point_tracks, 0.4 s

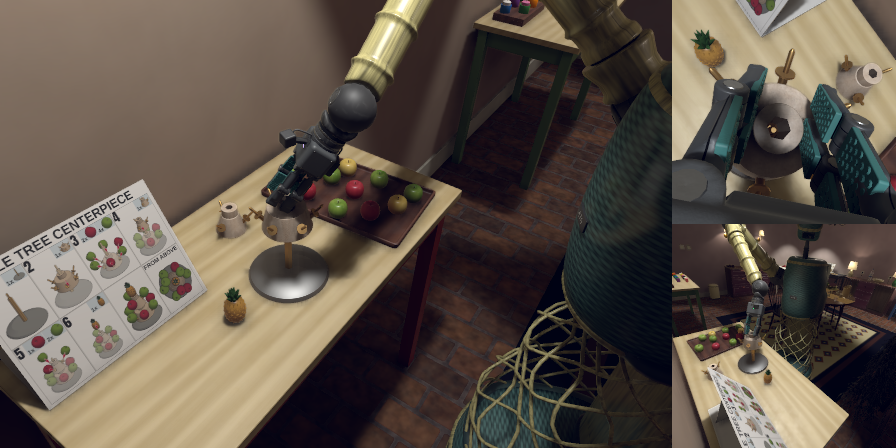R -108 -61 1044, -60 63 50, -6 -66 75, 38. Camera 866, 3 -76 -65
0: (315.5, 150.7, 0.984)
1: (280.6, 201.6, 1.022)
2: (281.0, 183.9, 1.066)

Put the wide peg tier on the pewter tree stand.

0: (316.0, 160.1, 0.998)
1: (281.4, 208.4, 1.040)
2: (281.7, 193.5, 1.076)
